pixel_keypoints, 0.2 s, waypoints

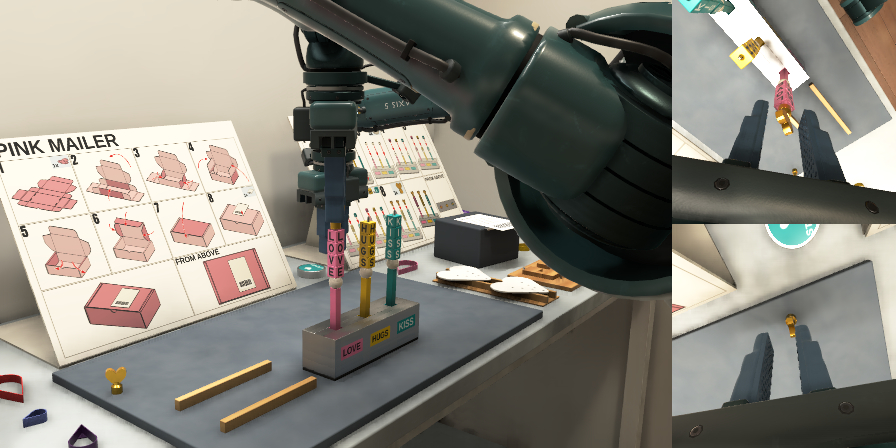R -5 33 1184, -1 97 22, 75 -14 64, 21. L 0 -18 830, 0 98 21, -5 21 -98, 28. Base. Camera 370, 1 -98 -22

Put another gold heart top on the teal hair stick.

R496419500 L499315500504481504494470496 B500500500
